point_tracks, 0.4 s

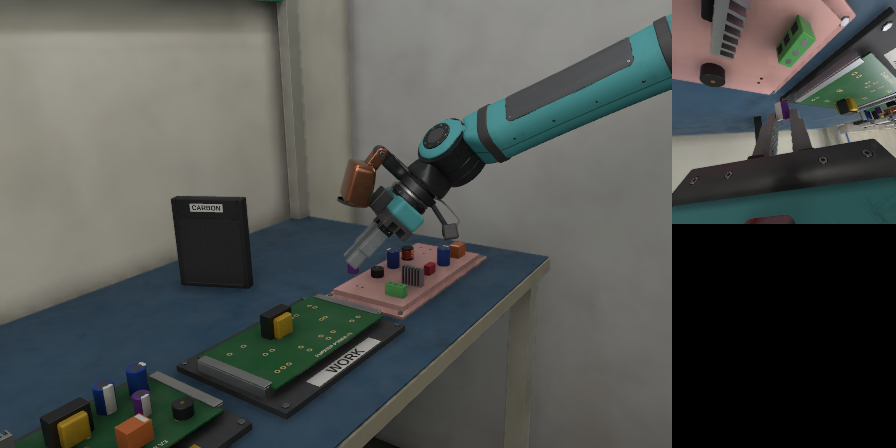R 29 53 939, -68 73 12, 12 27 -95, 17. Camera 391, -4 -96 -28
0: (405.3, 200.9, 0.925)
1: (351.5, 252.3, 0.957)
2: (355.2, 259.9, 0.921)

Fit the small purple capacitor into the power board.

0: (400.2, 209.1, 0.859)
1: (347.4, 256.7, 0.919)
2: (342.5, 263.7, 0.890)
